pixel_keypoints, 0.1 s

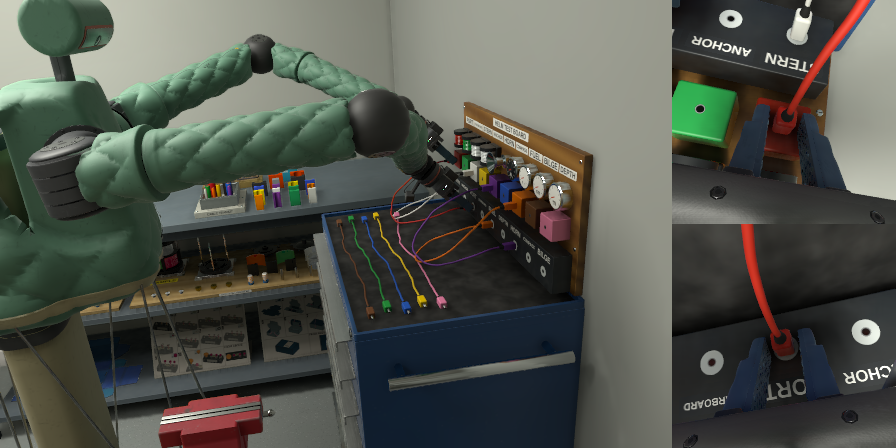R 353 -53 1489, 76 57 32, -12 -35 93, 25. L 331 -190 1581, 75 58 31, -11 -35 93, 25. Camera 587, -10 -93 -37

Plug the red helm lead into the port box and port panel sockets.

R598430499632474497625465502 L583362500609397500614403500
